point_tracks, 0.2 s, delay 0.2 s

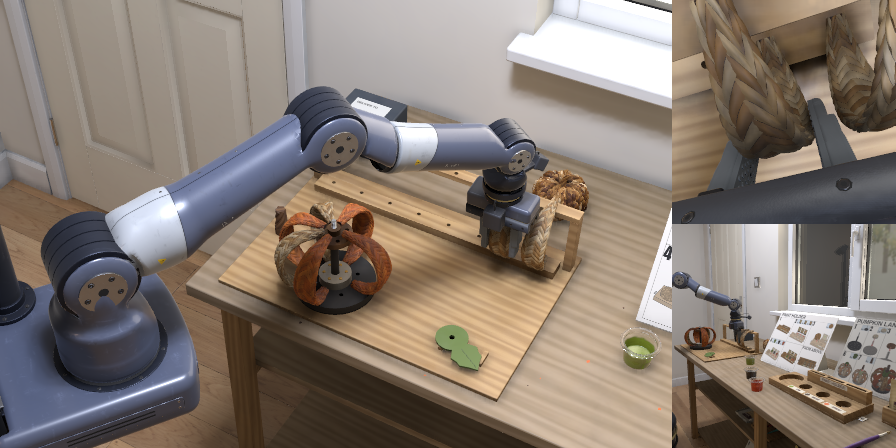R 277 34 1863, 6 69 72, 86 33 -38, 40. Base. Camera 2115, -2 -73 -68
0: (502.7, 192.8, 1.776)
1: (482.8, 237.1, 1.874)
2: (515.2, 249.1, 1.851)
base: (0.000, 0.000, 0.000)

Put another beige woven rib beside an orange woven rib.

0: (501.5, 187.0, 1.759)
1: (484.2, 232.8, 1.856)
2: (511.5, 242.7, 1.837)
